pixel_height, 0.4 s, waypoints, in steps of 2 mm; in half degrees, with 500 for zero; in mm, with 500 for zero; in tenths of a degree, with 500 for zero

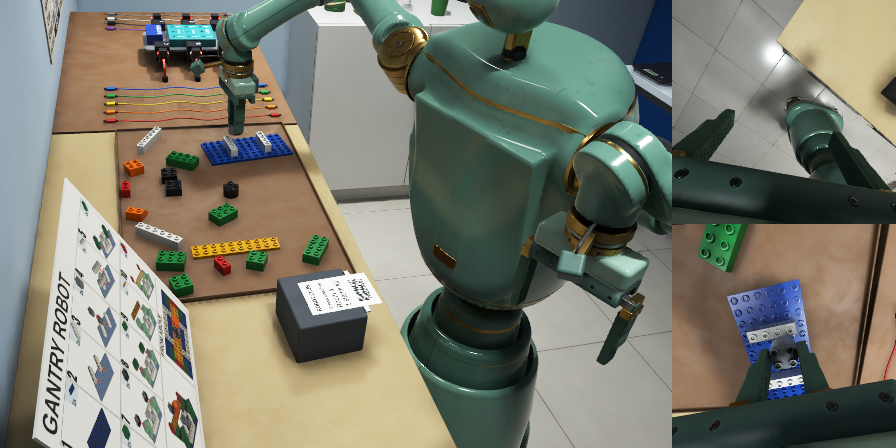R -164 675 1342, -2 100 0, -43 0 90, 30. L 314 506 566, 0 100 0, -65 0 76, 110. Base. Camera 1563, 5 57 82, 100 -9 0

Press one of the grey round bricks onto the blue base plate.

R247133434499501499470 L560321529 B500500500
